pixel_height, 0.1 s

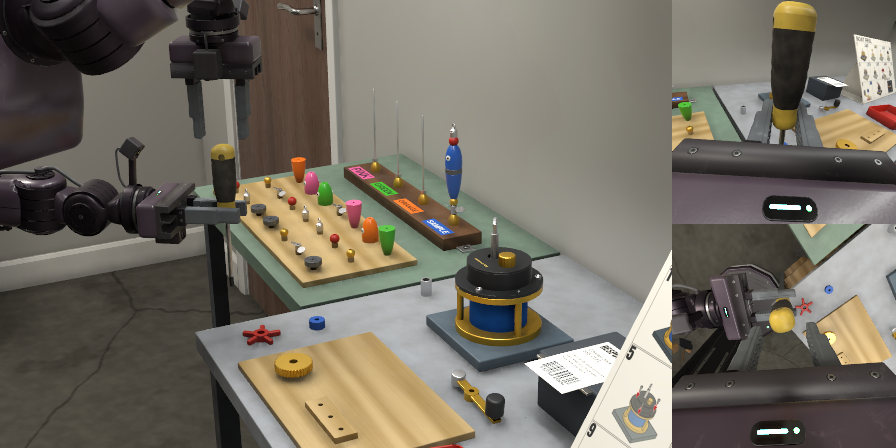R -168 416 1431, 0 100 0, 98 0 -20, 50. L -158 534 1430, 98 -1 -20, -20 -4 -98, 23. Base. Camera 693, -1 36 93, 100 4 0

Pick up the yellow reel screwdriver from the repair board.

R222147250500500500500 L233211159505500499477 B500500500
